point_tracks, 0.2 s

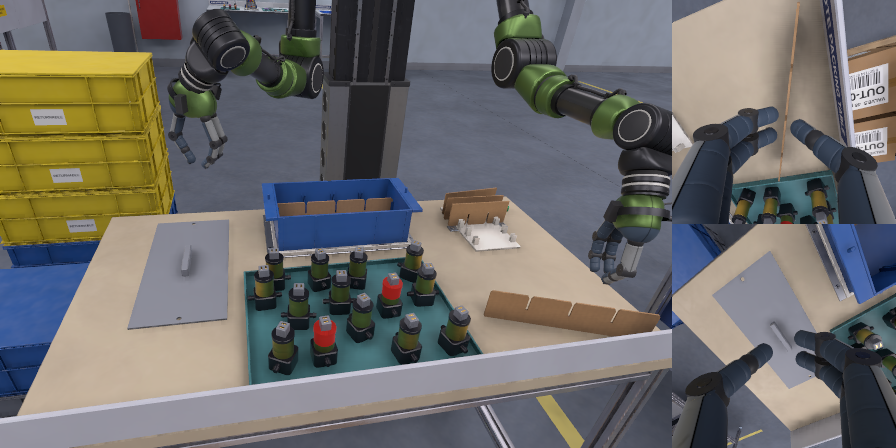R -274 -134 849, -5 85 52, 96 18 -20, 21, tips 0 -20 146, 12 18 146, -12 18 146. L 462 79 723, -4 81 58, -18 57 -80, 12, tips 0 15 145, 12 -14 146, -12 -14 146. Base. Camera 561, 5 -85 -52
0: (191.1, 96.2, 0.786)
1: (189.5, 154.9, 0.853)
2: (208.0, 157.9, 0.845)
3: (0.000, -0.020, 0.146)
4: (0.012, 0.018, 0.146)
5: (-0.012, 0.018, 0.146)
10: (636.9, 211.5, 0.653)
11: (608.2, 275.6, 0.710)
12: (602.0, 263.4, 0.736)
13: (0.000, 0.015, 0.145)
14: (0.012, -0.014, 0.146)
15: (-0.012, -0.014, 0.146)
base: (0.000, 0.000, 0.000)

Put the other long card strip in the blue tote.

0: (191.0, 96.2, 0.787)
1: (189.4, 154.8, 0.853)
2: (208.0, 157.9, 0.845)
3: (0.000, -0.020, 0.145)
4: (0.012, 0.018, 0.147)
5: (-0.012, 0.018, 0.147)
10: (631.2, 222.5, 0.663)
11: (604.4, 286.9, 0.716)
12: (596.5, 270.7, 0.750)
13: (0.000, 0.020, 0.145)
14: (0.012, -0.019, 0.146)
15: (-0.012, -0.019, 0.146)
